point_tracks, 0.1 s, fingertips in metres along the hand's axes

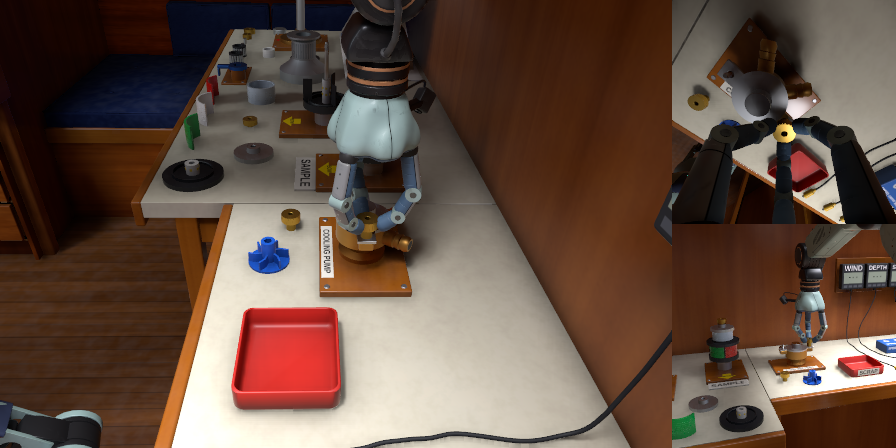R 36 -9 579, -3 83 56, 31 54 -78, 20, tips 0 -18 146, 15 10 146, -15 9 146. Camera 410, 2 -83 -56
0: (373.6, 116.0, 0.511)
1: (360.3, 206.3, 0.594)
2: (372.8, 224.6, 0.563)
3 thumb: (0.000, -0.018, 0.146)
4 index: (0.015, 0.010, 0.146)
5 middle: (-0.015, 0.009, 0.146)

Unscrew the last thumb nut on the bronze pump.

0: (373.5, 115.0, 0.511)
1: (358.1, 210.0, 0.585)
2: (374.2, 218.8, 0.571)
3 thumb: (0.000, -0.007, 0.140)
4 index: (0.000, -0.001, 0.137)
5 middle: (-0.001, 0.001, 0.138)
